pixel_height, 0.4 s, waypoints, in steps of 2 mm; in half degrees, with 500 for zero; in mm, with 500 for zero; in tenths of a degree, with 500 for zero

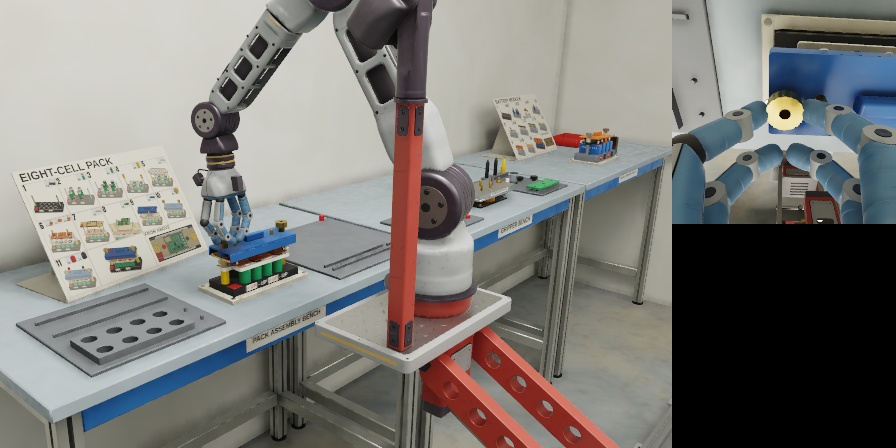R -222 434 1332, 9 99 -7, 61 0 79, 21, tips 18 -18 146, 18 20 147, -18 9 144, -18 -9 144. Base. Camera 1430, 0 29 96, 100 -1 0

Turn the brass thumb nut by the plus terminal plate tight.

R221237498500602500485t500504499i500491498m500502501r500498501 B500500500
